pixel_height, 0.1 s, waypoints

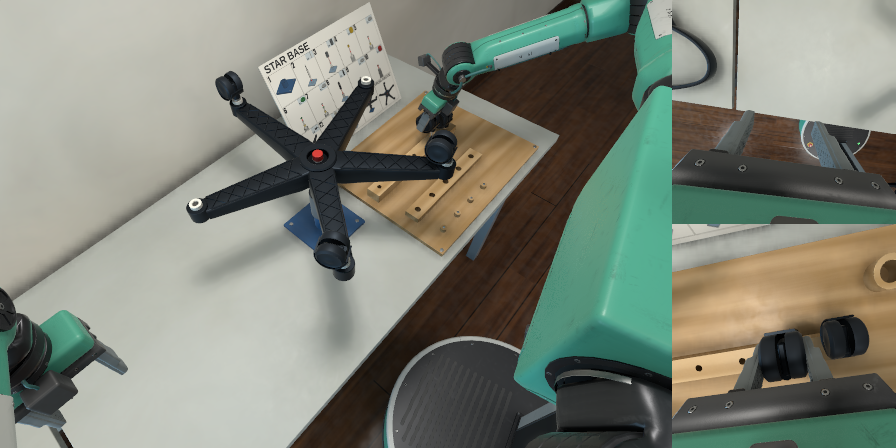R 225 757 869, -18 97 18, 68 0 73, 43. L -320 505 115, 0 100 0, 69 0 73, 72. Base. Camera 843, -3 82 57, 100 3 0

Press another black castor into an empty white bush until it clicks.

R429103145499500500490 L085389338500500500500 B500500500
